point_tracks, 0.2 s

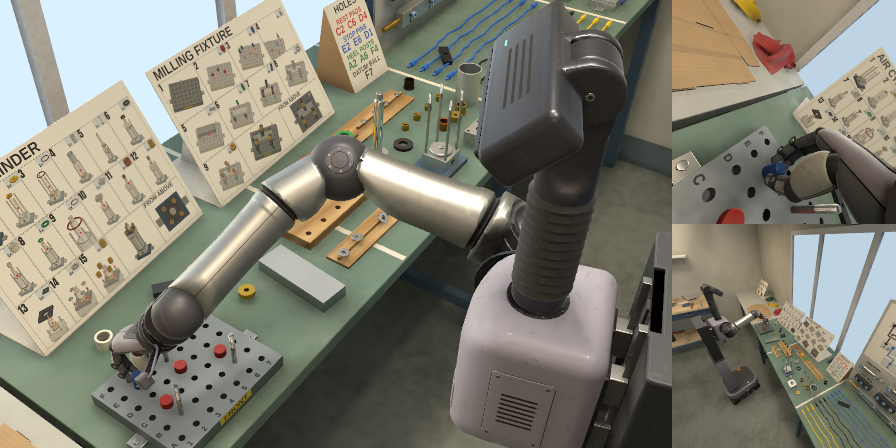R -301 231 1169, 1 76 65, -88 -30 36, 11, tips 13 28 104, 20 51 105, 5 51 104, -8 36 47. Base. Camera 1819, -1 -76 -65
0: (122.1, 321.6, 1.091)
1: (144.9, 378.9, 1.164)
2: (128.9, 371.5, 1.175)
3: (0.013, 0.028, 0.104)
4: (0.020, 0.051, 0.105)
5: (0.005, 0.051, 0.104)
6: (-0.008, 0.036, 0.047)
base: (0.000, 0.000, 0.000)

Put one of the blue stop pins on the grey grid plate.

0: (122.2, 321.6, 1.091)
1: (146.2, 379.5, 1.163)
2: (128.0, 371.1, 1.175)
3: (0.013, 0.025, 0.104)
4: (0.020, 0.054, 0.105)
5: (0.005, 0.054, 0.104)
6: (-0.008, 0.035, 0.047)
